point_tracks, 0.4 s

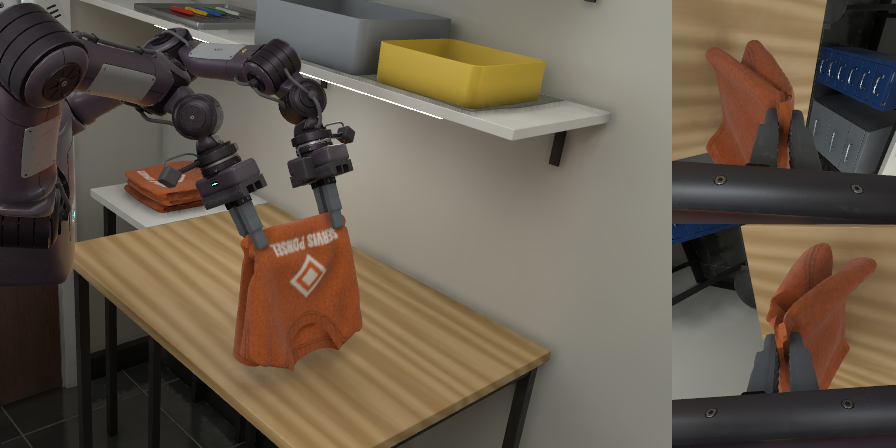R -122 27 1149, 40 90 14, -64 17 75, 8. L -4 -4 1256, 25 97 0, 64 -17 -75, 8. Base. Camera 722, 10 -92 -37
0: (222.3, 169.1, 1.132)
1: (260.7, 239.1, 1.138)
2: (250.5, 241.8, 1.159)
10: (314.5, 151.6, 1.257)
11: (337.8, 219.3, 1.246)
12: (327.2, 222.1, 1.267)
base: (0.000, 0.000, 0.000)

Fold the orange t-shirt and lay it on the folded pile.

0: (229.3, 169.9, 1.142)
1: (272.2, 236.2, 1.149)
2: (262.5, 240.1, 1.167)
10: (313.6, 150.1, 1.276)
11: (342.6, 214.1, 1.263)
12: (331.8, 218.4, 1.282)
